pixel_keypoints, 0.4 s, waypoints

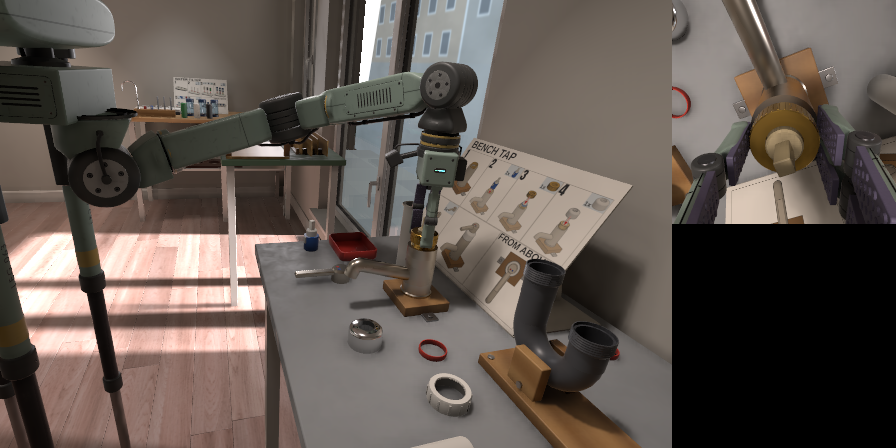R 159 13 706, -7 93 36, 8 -36 93, 48. Base. Camera 402, 7 -93 -37

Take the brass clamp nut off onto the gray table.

R598411499589519506585501493 B500500500
